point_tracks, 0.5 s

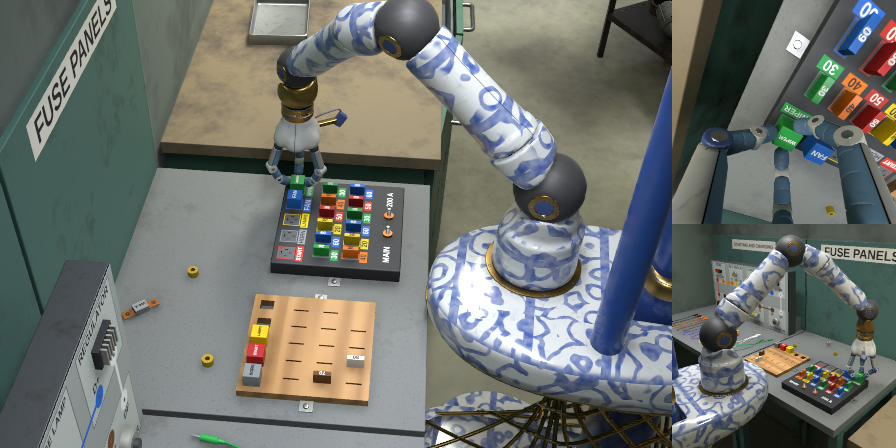R -75 -92 1809, -3 74 67, -9 66 -74, 26, tips 0 -17 142, 22 8 144, -21 9 144. Base. Camera 1212, 1 -74 -68
0: (296.5, 126.2, 1.729)
1: (297.8, 168.9, 1.826)
2: (295.1, 183.6, 1.792)
3: (0.000, -0.017, 0.142)
4: (0.022, 0.008, 0.144)
5: (-0.021, 0.009, 0.144)
base: (0.000, 0.000, 0.000)

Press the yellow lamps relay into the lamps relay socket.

0: (289.6, 134.5, 1.655)
1: (291.9, 176.4, 1.757)
2: (288.0, 196.3, 1.713)
3: (0.000, -0.027, 0.146)
4: (0.025, 0.013, 0.146)
5: (-0.025, 0.014, 0.146)
